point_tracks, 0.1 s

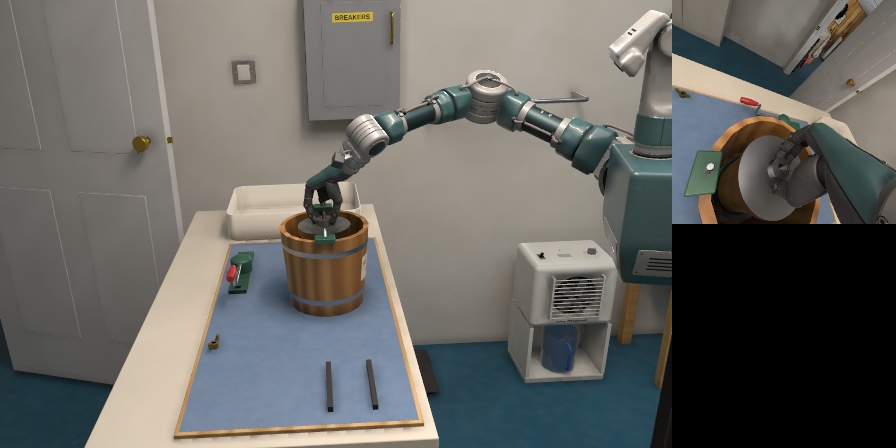R -27 -14 1419, 3 92 38, -89 -15 43, 24, tips 15 26 124, 24 65 125, 6 65 125, -10 43 56, -22 42 51. Base. Camera 729, -3 -93 -37
0: (320.8, 166.2, 1.373)
1: (331.5, 218.2, 1.409)
2: (314.5, 215.4, 1.428)
3: (0.015, 0.026, 0.124)
4: (0.024, 0.065, 0.125)
5: (0.006, 0.065, 0.125)
6: (-0.010, 0.043, 0.056)
7: (-0.022, 0.042, 0.051)
base: (0.000, 0.000, 0.000)

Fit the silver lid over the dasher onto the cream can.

0: (321.1, 169.2, 1.375)
1: (328.9, 220.5, 1.414)
2: (317.6, 218.7, 1.427)
3: (0.016, 0.042, 0.120)
4: (0.023, 0.057, 0.123)
5: (0.006, 0.057, 0.122)
6: (-0.010, 0.043, 0.055)
7: (-0.021, 0.042, 0.051)
